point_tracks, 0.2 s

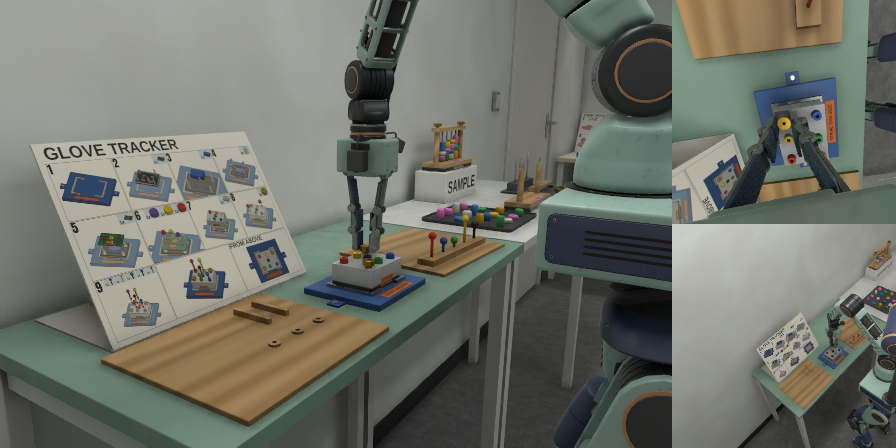R 55 27 1024, -1 98 21, 88 11 -47, 20. Base. Camera 1147, 1 -98 -22
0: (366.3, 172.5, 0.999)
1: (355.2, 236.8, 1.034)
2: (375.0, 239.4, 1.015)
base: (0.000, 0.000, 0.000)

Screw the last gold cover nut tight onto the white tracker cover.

0: (367.0, 173.1, 0.998)
1: (360.8, 236.9, 1.038)
2: (371.6, 240.7, 1.009)
